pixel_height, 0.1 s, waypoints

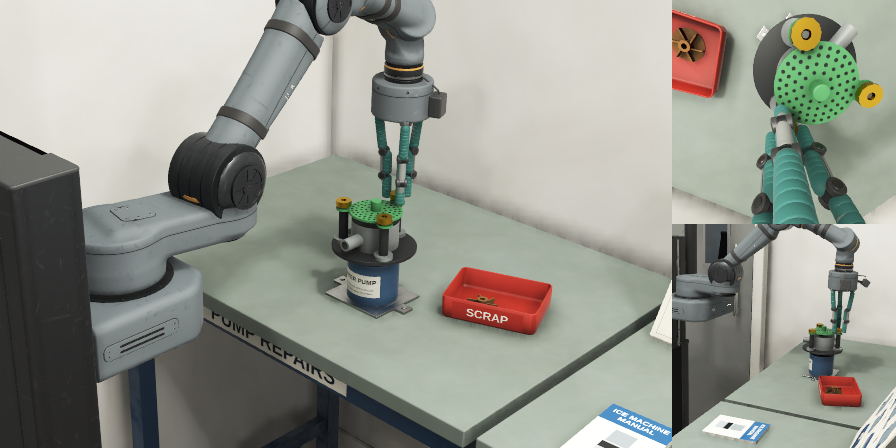R 118 732 1736, 0 100 0, -80 0 -60, 23. Base. Camera 912, 1 42 91, 100 -2 0

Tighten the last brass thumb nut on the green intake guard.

R396191180500533501491 B500499500
